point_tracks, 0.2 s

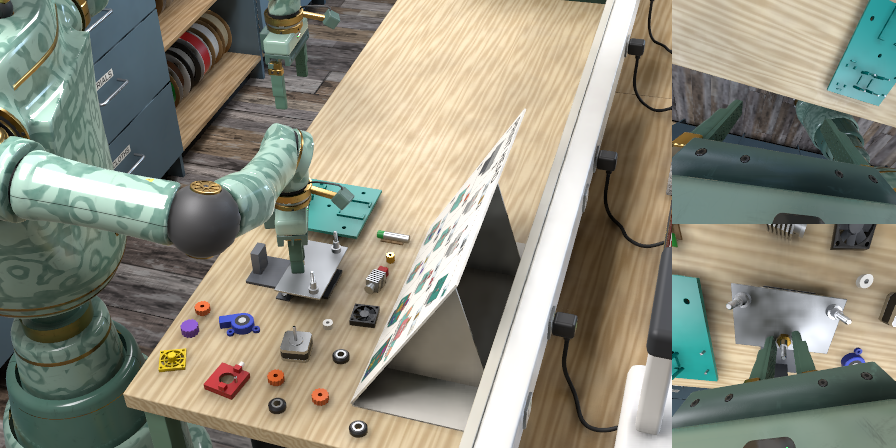R -62 58 1585, 6 79 61, 1 61 -79, 23. L -82 -256 1814, 7 79 61, -29 60 -74, 110. Base. Camera 1055, -6 -79 -61
0: (290.1, 199.2, 1.512)
1: (297.1, 250.2, 1.602)
2: (296.5, 267.1, 1.569)
10: (284.3, 26.1, 1.741)
11: (279.4, 103.0, 1.766)
12: (301.8, 67.9, 1.863)
base: (0.000, 0.000, 0.000)

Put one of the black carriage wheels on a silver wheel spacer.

0: (288.7, 184.2, 1.491)
1: (295.9, 236.7, 1.581)
2: (295.3, 253.6, 1.548)
10: (284.2, 26.0, 1.741)
11: (279.3, 102.8, 1.766)
12: (301.8, 67.8, 1.862)
